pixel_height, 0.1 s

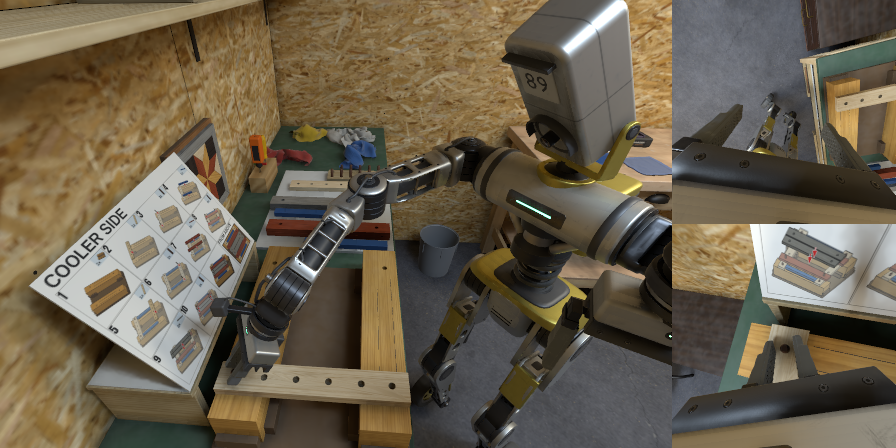R -198 593 341, -54 82 -19, -33 0 94, 26. L 289 348 183, 0 100 0, -86 1 51, 110. Base. Camera 737, -1 60 80, 100 1 0

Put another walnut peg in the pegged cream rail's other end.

R232369145 B500500500
